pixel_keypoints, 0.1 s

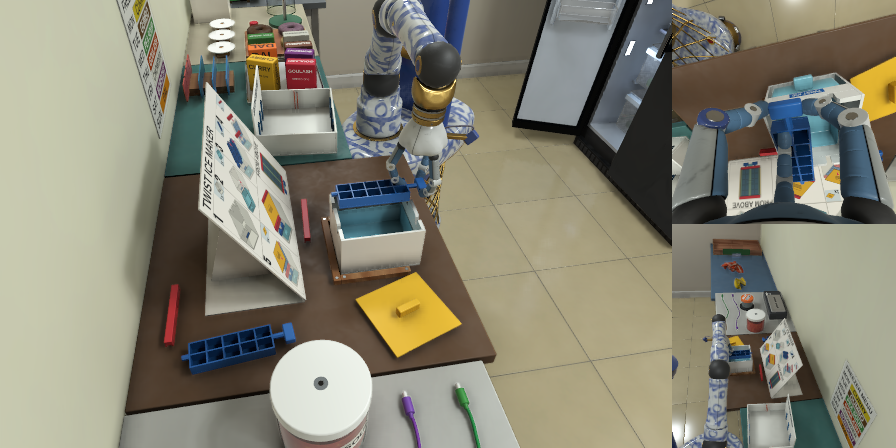R 161 -85 960, -4 73 68, -53 56 -63, 38, tips 0 -26 145, 26 14 146, -21 13 145. Base. Camera 731, -1 -73 -69

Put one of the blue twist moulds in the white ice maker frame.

R587367506581433500572450510t501509497i480489490m514498495 B500500500
